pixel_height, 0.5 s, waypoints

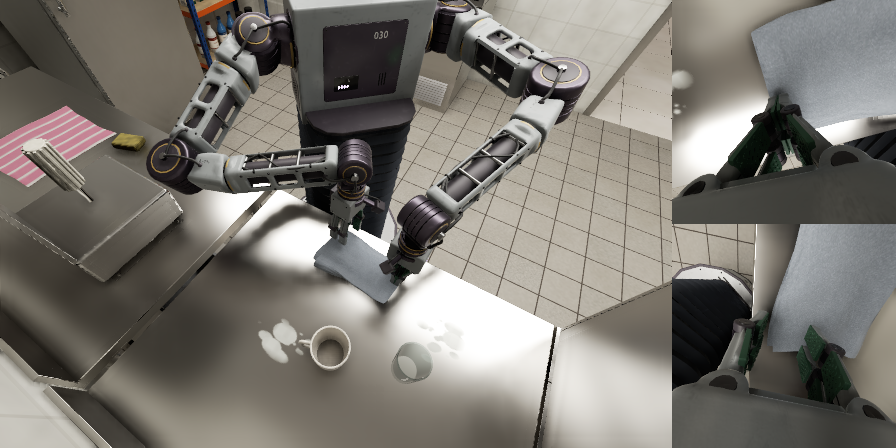R 36 668 444, -4 100 -5, -62 -6 -78, 50. L 170 684 321, 0 100 -1, -83 0 56, 0. Camera 705, 1 82 57, 100 -2 0

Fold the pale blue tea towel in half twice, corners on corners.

R345230026500500499500 L398273020500501500500
